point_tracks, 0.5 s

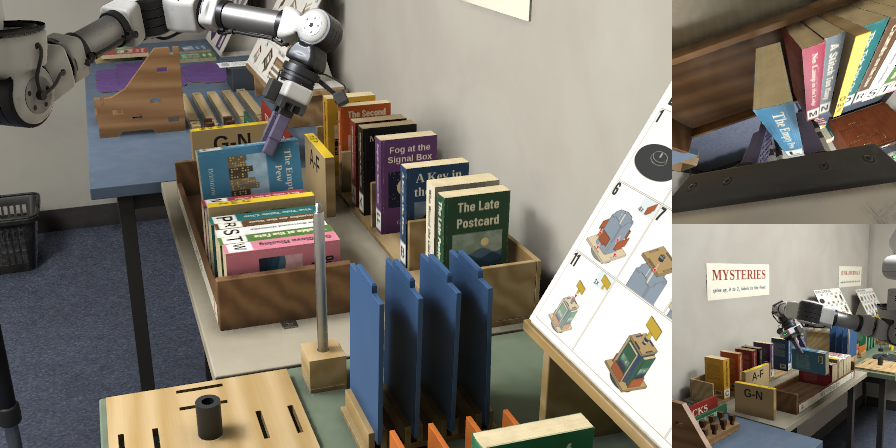R -122 -138 1583, -42 90 9, 25 21 -94, 35. Base. Camera 630, -2 -93 -37
0: (294.5, 83.7, 1.573)
1: (263.6, 143.5, 1.609)
2: (269.2, 147.3, 1.557)
base: (0.000, 0.000, 0.000)

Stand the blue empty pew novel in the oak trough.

0: (294.7, 99.5, 1.584)
1: (263.7, 158.7, 1.614)
2: (268.2, 162.0, 1.572)
